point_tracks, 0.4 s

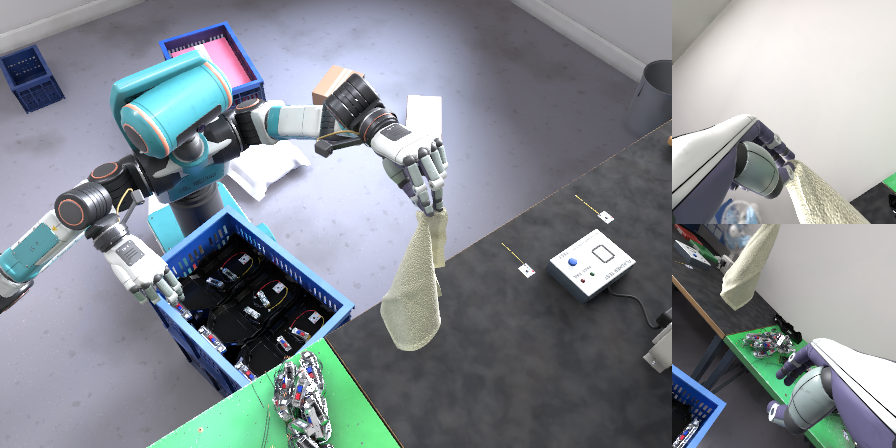R -316 131 1034, 23 71 67, 72 35 -61, 30, tips 15 25 122, 23 70 123, 7 70 123, -9 31 79, -18 32 71. L 136 -26 803, 46 88 10, -31 6 95, 0, tips 17 -44 119, 24 -59 122, 6 -57 122, -8 -28 64, -17 -31 56. Camera 1819, -4 -59 -81
0: (138.7, 249.5, 0.953)
1: (161.4, 286.6, 1.049)
2: (175.5, 297.9, 1.018)
3: (0.015, 0.025, 0.122)
4: (0.023, 0.070, 0.123)
5: (0.007, 0.070, 0.123)
6: (-0.009, 0.031, 0.079)
7: (-0.018, 0.032, 0.071)
10: (391.2, 132.0, 0.792)
11: (424.4, 206.0, 0.813)
12: (430.9, 204.8, 0.794)
13: (0.017, -0.044, 0.119)
14: (0.024, -0.059, 0.122)
15: (0.006, -0.057, 0.122)
16: (-0.008, -0.028, 0.064)
17: (-0.017, -0.031, 0.056)

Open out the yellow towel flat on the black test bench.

0: (138.7, 249.5, 0.953)
1: (161.5, 286.6, 1.049)
2: (175.5, 297.8, 1.018)
3: (0.015, 0.024, 0.122)
4: (0.024, 0.070, 0.123)
6: (-0.009, 0.031, 0.078)
7: (-0.018, 0.033, 0.070)
10: (387.7, 131.4, 0.790)
11: (420.3, 205.3, 0.815)
12: (428.7, 203.2, 0.798)
13: (0.018, -0.057, 0.113)
14: (0.022, -0.047, 0.118)
15: (0.006, -0.048, 0.118)
16: (-0.008, -0.028, 0.063)
17: (-0.017, -0.031, 0.058)
